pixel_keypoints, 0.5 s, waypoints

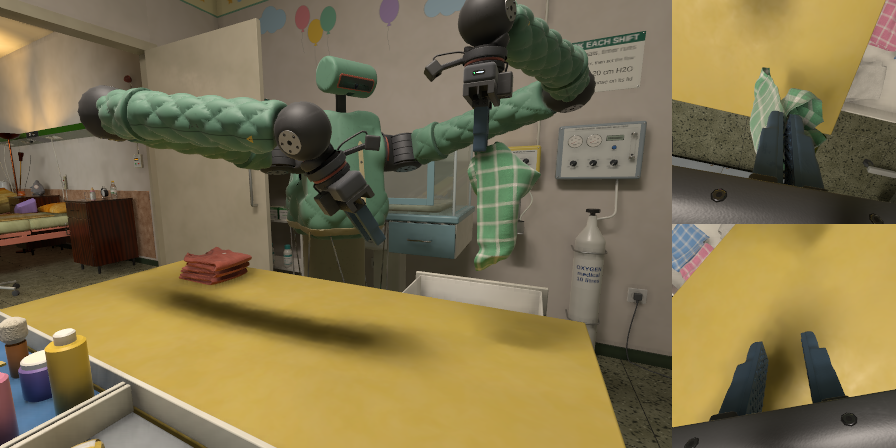R 63 18 591, 54 77 33, 37 14 -92, 30. L 252 -137 592, 1 99 12, 50 -11 86, 4. Base. Camera 1143, -2 -99 -16

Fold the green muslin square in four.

R491441588533509550538517548 L639256504637364510634361503 B500500500
